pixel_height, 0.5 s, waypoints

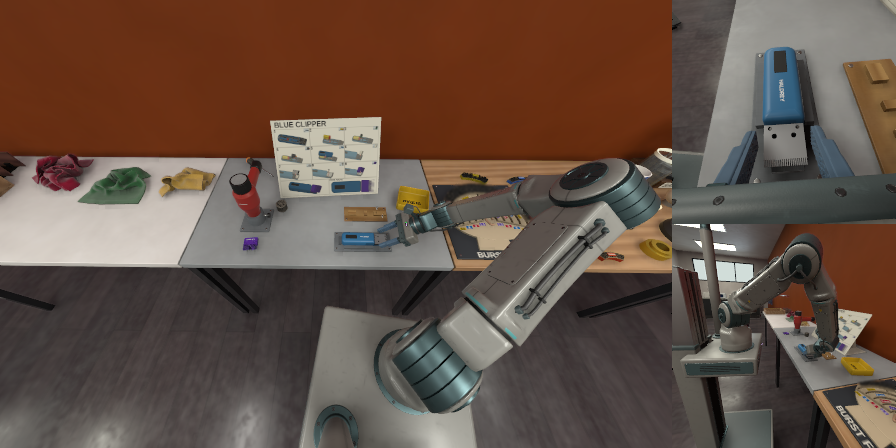R 169 692 445, -78 63 2, 2 -1 100, 53. Base. Camera 730, 0 81 59, 100 0 0

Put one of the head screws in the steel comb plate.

R381229054500491486500 B500500500
